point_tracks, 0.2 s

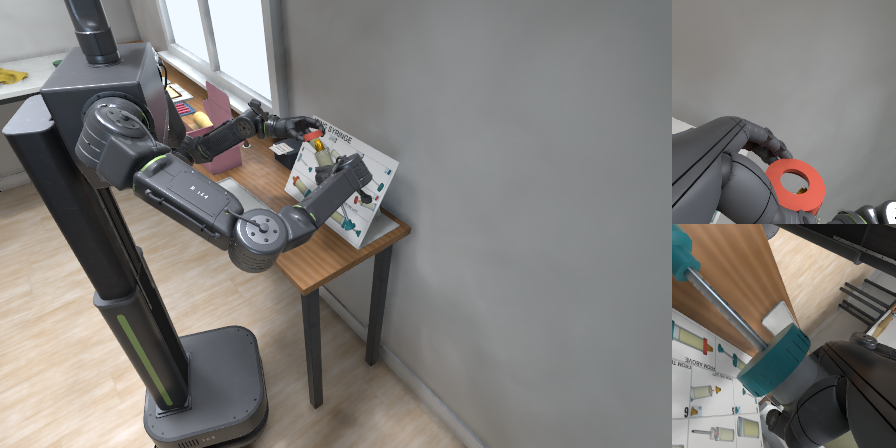R -2 -130 1081, 22 -33 92, -88 33 33, 0, tips 13 31 101, 17 47 103, 4 35 98, -11 41 101, -23 54 91. L -64 -236 1039, 58 57 -59, -82 42 -39, 46, tips 13 -9 105, 20 -68 105, 5 -68 105, -8 -36 47, -18 -35 43. Base. Camera 1725, 0 -77 -64
0: (323.2, 186.7, 0.971)
1: (337.3, 174.6, 1.078)
2: (330.9, 177.3, 1.084)
3: (0.013, 0.031, 0.101)
4: (0.017, 0.047, 0.103)
5: (0.004, 0.035, 0.098)
6: (-0.011, 0.041, 0.101)
7: (-0.023, 0.054, 0.091)
10: (287.9, 115.5, 1.110)
11: (300.1, 138.2, 1.026)
12: (321.2, 130.0, 1.052)
13: (0.013, -0.009, 0.105)
14: (0.020, -0.068, 0.105)
15: (0.005, -0.068, 0.105)
16: (-0.008, -0.036, 0.047)
17: (-0.018, -0.035, 0.043)
base: (0.000, 0.000, 0.000)

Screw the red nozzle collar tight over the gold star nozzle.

0: (323.2, 186.5, 0.970)
1: (337.3, 174.6, 1.077)
2: (330.9, 177.3, 1.084)
3: (0.012, 0.051, 0.093)
4: (0.017, 0.038, 0.101)
5: (0.004, 0.032, 0.096)
6: (-0.010, 0.040, 0.100)
7: (-0.023, 0.053, 0.091)
10: (291.8, 119.7, 1.096)
11: (307.0, 142.1, 1.015)
12: (323.4, 135.3, 1.035)
13: (0.014, -0.034, 0.100)
14: (0.019, -0.054, 0.103)
15: (0.005, -0.056, 0.102)
16: (-0.009, -0.036, 0.047)
